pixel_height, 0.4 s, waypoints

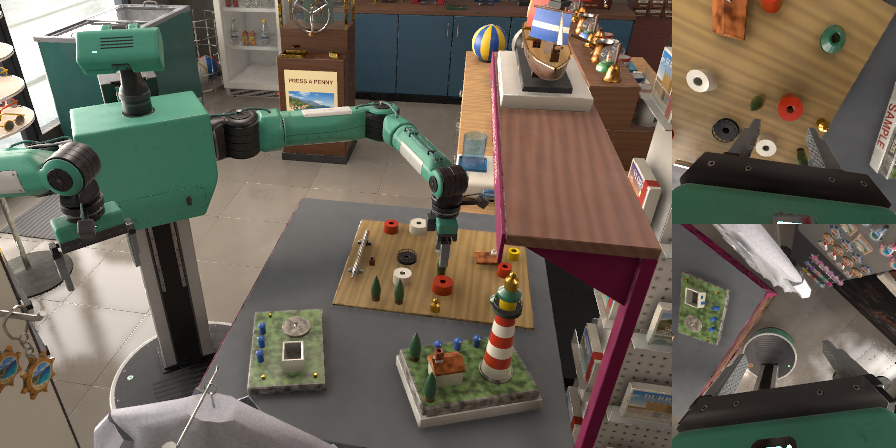R -439 613 830, 1 100 0, -82 1 -58, 110. L 253 839 1186, 0 100 0, -3 0 -100, 67. Base. Camera 954, -1 53 85, 100 2 0

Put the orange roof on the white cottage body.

R102270342 L484233109500503500500 B500500500
